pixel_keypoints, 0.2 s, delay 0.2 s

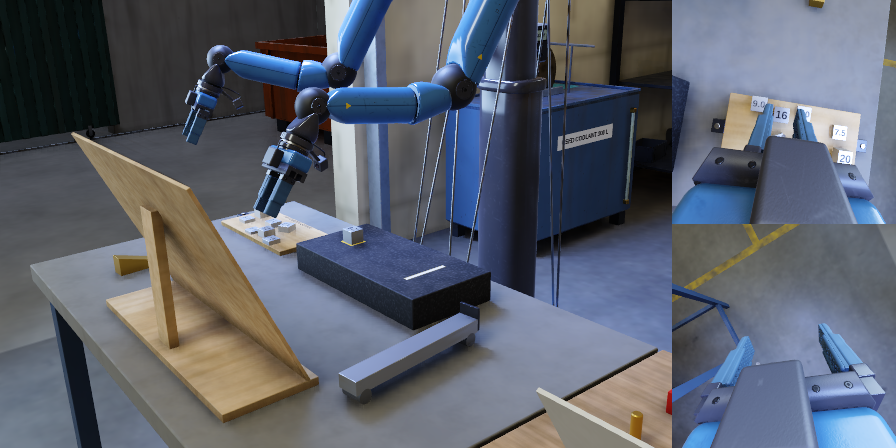R -399 -243 2002, -40 90 16, -30 -29 91, 94. L -137 -32 1450, -41 91 -3, -56 -23 79, 31. Base. Camera 494, -5 -95 -32

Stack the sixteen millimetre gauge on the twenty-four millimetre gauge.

R371306500 L455397501424474501437483501
